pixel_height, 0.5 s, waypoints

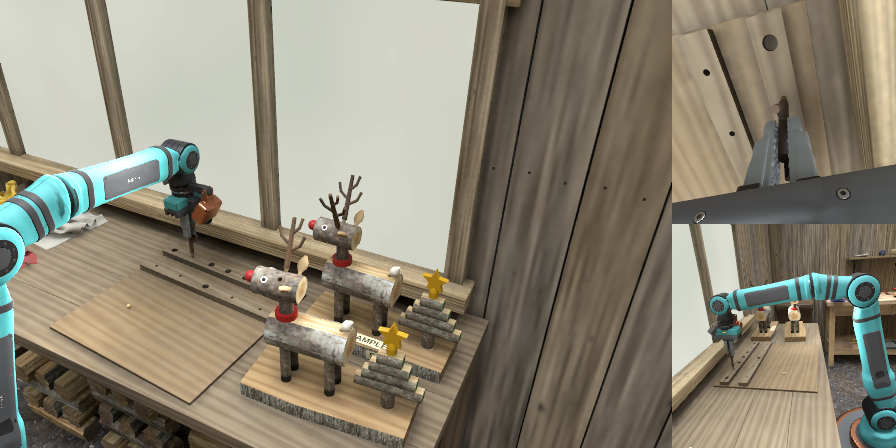R -395 817 1346, 1 100 0, 51 0 86, 9. Base. Camera 930, 1 50 86, 100 -1 0

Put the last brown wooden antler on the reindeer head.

R205229203509496497491 B500500500
